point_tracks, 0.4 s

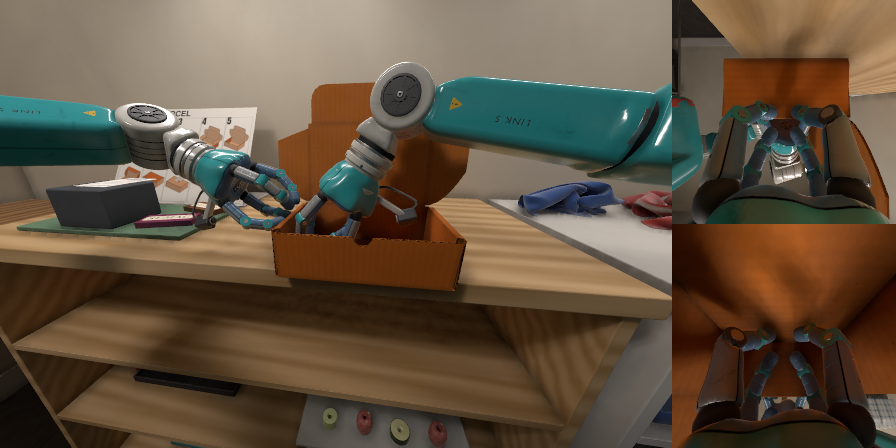R -30 28 339, -52 78 35, -70 -14 -70, 27, tips 0 -22 122, 23 0 123, 0 19 122, -19 0 122. L -74 -22 327, 88 48 3, -22 34 91, 26, tips 0 20 123, 19 0 123, 0 -20 123, -19 0 123. Base. Camera 162, 0 -94 -33
0: (358.9, 173.1, 0.297)
1: (326.3, 242.5, 0.356)
2: (302.6, 239.8, 0.323)
3: (0.000, -0.022, 0.122)
4: (0.023, 0.000, 0.123)
5: (0.000, 0.019, 0.122)
6: (-0.019, 0.000, 0.122)
10: (210.6, 168.3, 0.323)
11: (284.2, 214.1, 0.348)
12: (284.6, 201.2, 0.306)
13: (0.000, 0.020, 0.123)
14: (0.019, 0.000, 0.123)
15: (0.000, -0.020, 0.123)
16: (-0.019, 0.000, 0.123)
base: (0.000, 0.000, 0.000)

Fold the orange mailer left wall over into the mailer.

0: (356.8, 173.6, 0.298)
1: (327.4, 243.1, 0.362)
2: (295.6, 239.2, 0.317)
3: (0.000, -0.027, 0.125)
4: (0.024, 0.000, 0.124)
5: (0.000, 0.030, 0.125)
6: (-0.030, 0.000, 0.125)
10: (212.8, 169.3, 0.323)
11: (286.5, 214.7, 0.348)
12: (287.2, 201.8, 0.305)
14: (0.021, 0.000, 0.125)
15: (0.000, -0.019, 0.123)
16: (-0.020, 0.000, 0.123)
